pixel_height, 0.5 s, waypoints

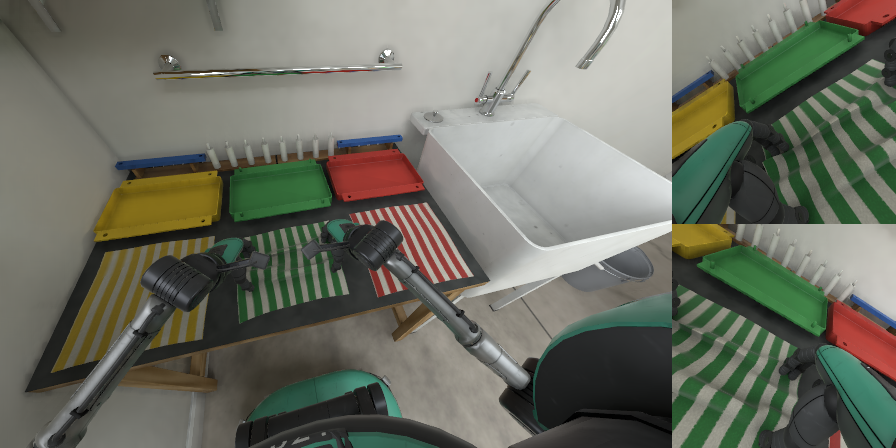R 8 485 291, -17 99 -1, -23 -3 97, 70, tips 15 4 124, 24 88 126, 6 90 125, -10 40 65, -21 39 59. L -179 485 241, 15 99 5, 23 2 -97, 69, tips 15 -4 124, 24 -88 126, 7 -88 125, -10 -40 66, -21 -39 60. Base. Head -14 42. Camera 500, 3 79 62, 100 -4 0

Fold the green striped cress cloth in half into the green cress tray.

R330253012500500500449t501533497i499481499m500481498r500500495l501501495 L249269014500500500463t502476498i500513499m500515499r500500494l501499495
